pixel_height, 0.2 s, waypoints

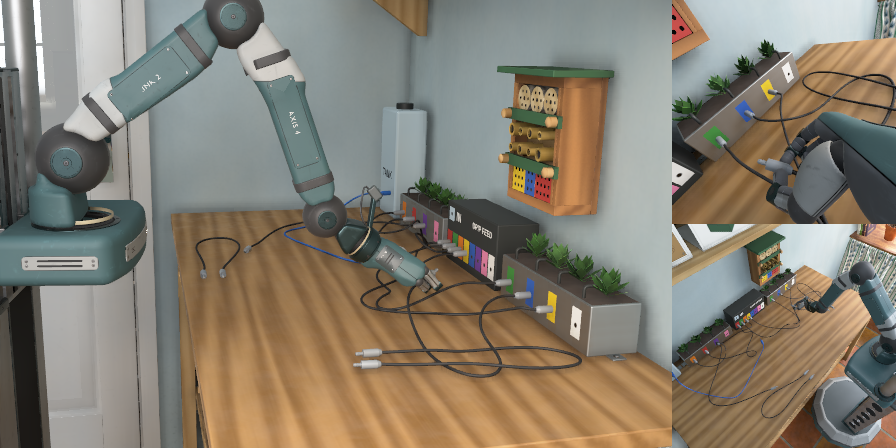R 173 420 1386, 52 53 67, 62 30 -72, 1, tips 18 35 107, 19 57 108, 7 45 61. Base. Camera 479, 0 22 97, 100 -2 0

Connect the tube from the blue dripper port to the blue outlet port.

R428266058523507525499t503524483i505477483m500500500 B501500500
